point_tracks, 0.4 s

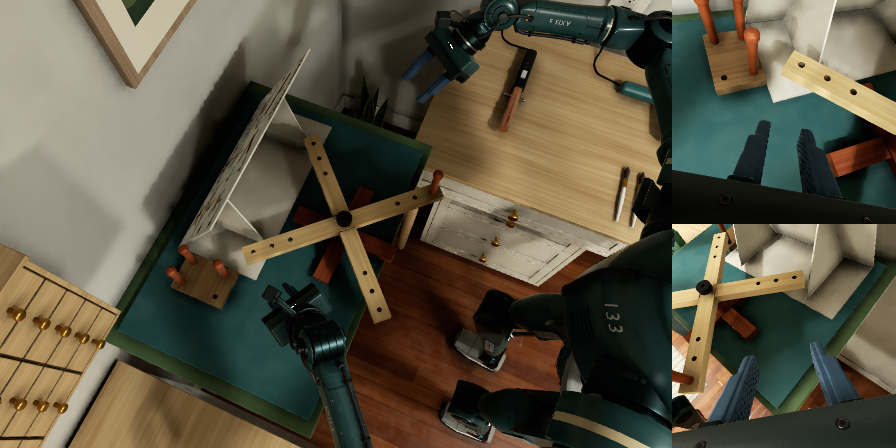R 165 -284 1079, -66 55 51, -43 -84 34, 51. L -108 136 1004, -42 -24 88, 79 -56 22, 28. Base. Camera 1117, -2 -37 -93
0: (460.7, 42.9, 1.018)
1: (423.3, 98.0, 1.067)
2: (406.8, 72.3, 1.091)
10: (301.1, 319.1, 0.899)
11: (288.8, 286.7, 1.010)
12: (268.4, 301.4, 0.999)
base: (0.000, 0.000, 0.000)

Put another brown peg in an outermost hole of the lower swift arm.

0: (460.2, 42.9, 1.018)
1: (423.0, 98.0, 1.068)
2: (406.5, 72.4, 1.092)
10: (300.8, 318.8, 0.900)
11: (288.6, 286.5, 1.010)
12: (268.2, 301.2, 1.000)
base: (0.066, 0.007, 0.005)
